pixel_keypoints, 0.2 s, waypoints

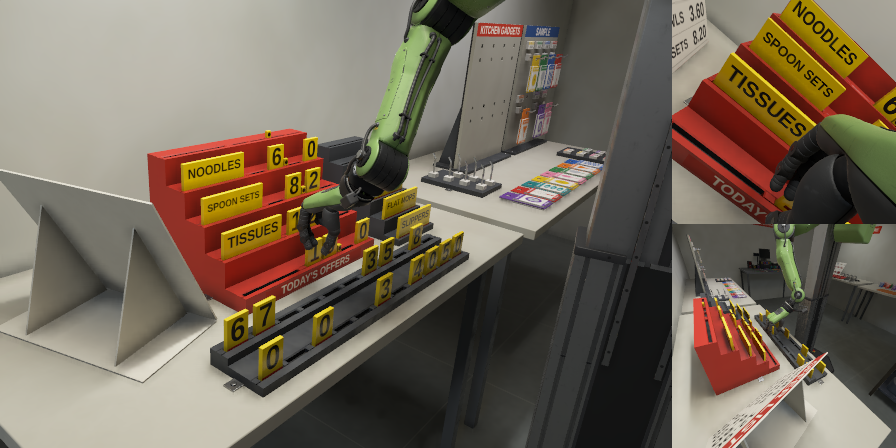R -34 40 1041, -10 86 50, -78 -38 50, 17, tips 15 31 124, 24 63 125, 6 63 125, -10 40 66. Base. Camera 526, 7 -93 -36

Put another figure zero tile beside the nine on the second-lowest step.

R490475398495573404476557409t500500500i500500500m500500500r500500499 B500500500
